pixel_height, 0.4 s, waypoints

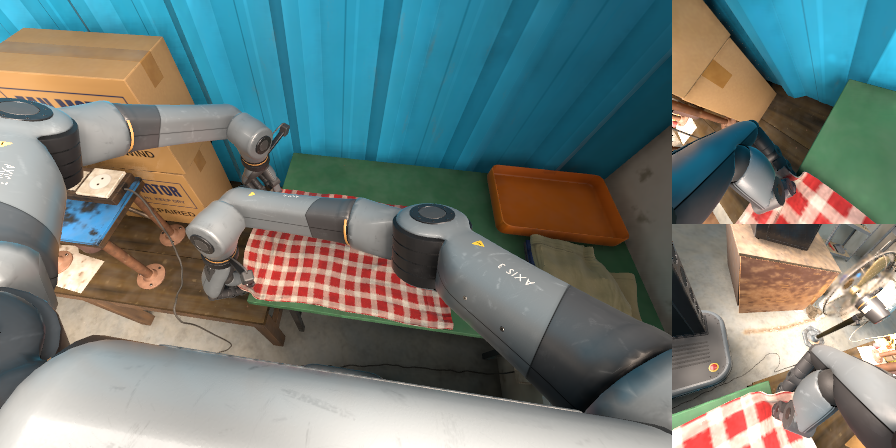R -208 632 223, 35 91 20, -79 41 -46, 0, tips 16 32 122, 23 44 123, 6 44 123, -13 47 121. L -170 633 496, 41 88 -23, 76 -47 -45, 0, tips 15 -31 122, 23 -42 122, 6 -43 122, -13 -47 121. Base. Head 8 58. Camera 639, 0 85 53, 100 0 0

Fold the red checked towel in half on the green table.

R247285008500500499500t504525489i499486492m500494497r500500500 L277194006499501500500t502490498i500502499m500500501r499499500 B500500500
